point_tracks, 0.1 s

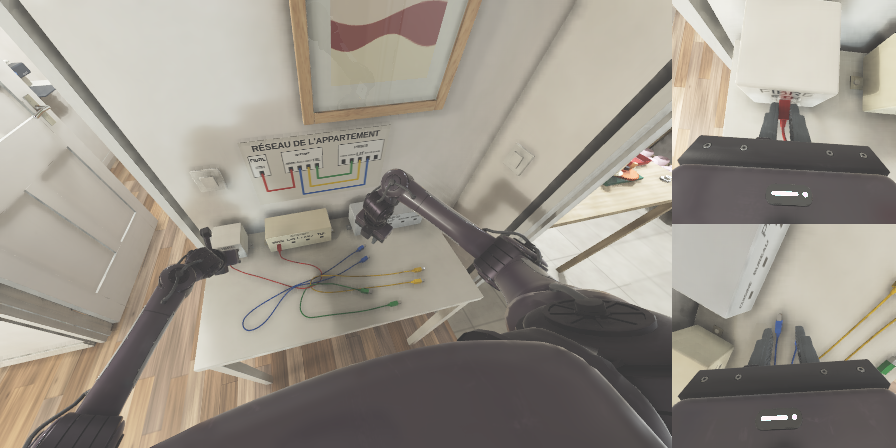R 119 46 787, 2 45 89, 74 59 -32, 30. L -377 119 794, -14 8 99, 97 -18 15, 14. Base. Head -18 51. Camera 740, 0 -63 -78
0: (373.4, 220.4, 0.680)
1: (363.4, 231.7, 0.795)
2: (374.6, 240.4, 0.779)
10: (215.5, 259.3, 0.675)
11: (233.6, 255.5, 0.796)
12: (223.7, 257.5, 0.791)
base: (0.000, 0.000, 0.000)
head: (-0.315, 0.890)

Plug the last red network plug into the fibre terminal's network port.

0: (373.5, 220.4, 0.679)
1: (363.5, 231.7, 0.795)
2: (374.6, 240.4, 0.779)
10: (215.5, 259.8, 0.674)
11: (235.6, 255.5, 0.796)
12: (221.7, 258.2, 0.789)
base: (0.000, 0.000, -0.001)
